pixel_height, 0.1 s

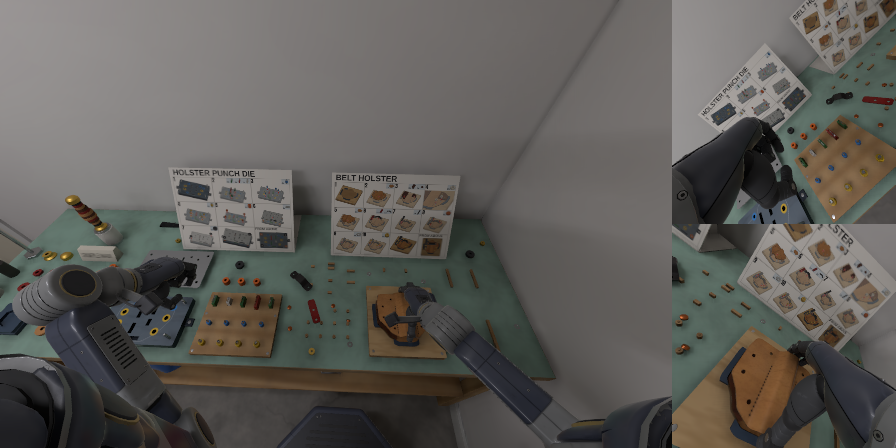R 199 701 287, -5 100 1, 4 0 100, 96, tips 16 -22 118, 21 116 119, 4 114 122, -12 109 120, -28 107 101. L -351 540 271, 1 100 0, -24 0 -97, 11, tips 17 -29 106, 17 -65 108, 6 -44 74, -10 -40 66, -22 -39 59. Base. Head 3 48. Camera 768, 0 74 67, 100 0 0

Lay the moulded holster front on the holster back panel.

R405313066500500500500t499506502i499488504m500494501r501500500l500500500 L184291229500500500501i500500500m500500500r500499499l501500500 B500500500 E501500
